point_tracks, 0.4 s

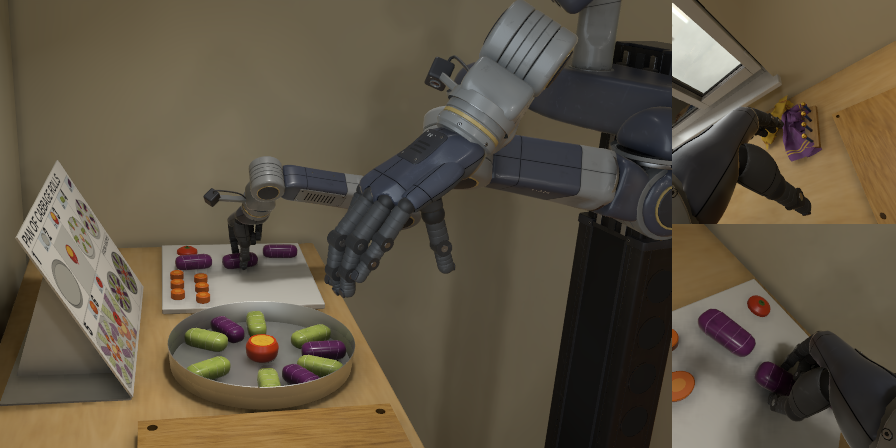R -204 74 1750, -5 94 33, -40 -32 86, 19, tips 15 22 124, 15 69 125, 7 43 74, -10 40 66, -22 39 59. L 53 42 780, -5 95 32, 91 -9 41, 96, tips 15 12 123, 21 -106 124, 4 -106 125, -13 -107 122, -28 -104 102. Base. Camera 675, 5 -95 -32
0: (239.7, 203.8, 1.711)
1: (241.6, 261.0, 1.734)
2: (236.1, 254.5, 1.767)
3: (0.015, 0.022, 0.124)
4: (0.015, 0.069, 0.125)
5: (0.007, 0.043, 0.074)
6: (-0.010, 0.040, 0.066)
7: (-0.022, 0.039, 0.059)
10: (401.5, 143.5, 0.741)
11: (444.0, 260.8, 0.804)
12: (335.9, 274.6, 0.756)
13: (0.015, 0.012, 0.123)
14: (0.021, -0.106, 0.124)
15: (0.004, -0.106, 0.125)
16: (-0.013, -0.107, 0.122)
17: (-0.028, -0.104, 0.102)
base: (0.000, 0.000, 0.000)

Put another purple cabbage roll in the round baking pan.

0: (239.7, 203.8, 1.711)
1: (240.3, 259.5, 1.741)
2: (237.3, 255.9, 1.760)
3: (0.015, 0.031, 0.123)
4: (0.016, 0.060, 0.124)
5: (0.007, 0.043, 0.072)
6: (-0.010, 0.040, 0.064)
7: (-0.021, 0.039, 0.057)
10: (401.4, 143.4, 0.742)
11: (443.9, 260.7, 0.804)
12: (335.9, 274.5, 0.756)
